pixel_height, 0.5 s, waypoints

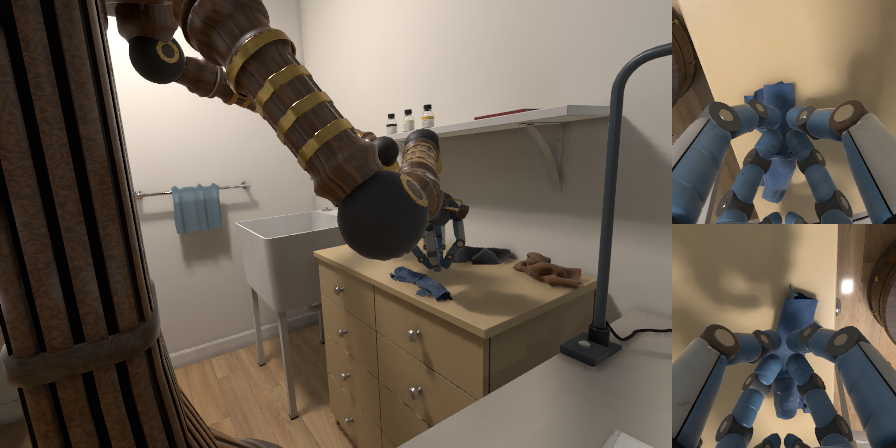R 233 261 804, 13 99 7, -91 9 39, 14, tips 0 -17 179, 17 0 179, 0 17 179, -17 0 179. L 171 261 963, 14 99 5, 39 -10 91, 14, tips 0 17 179, 17 0 179, 0 -16 179, -17 0 179. Base. Camera 494, -1 18 98, 100 7 0

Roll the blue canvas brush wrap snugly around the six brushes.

R428264226511493484499t500500500i500500500m500501500r500500500 L396250226505496480501t500499500i500500500m500500500r499500500 B501500500
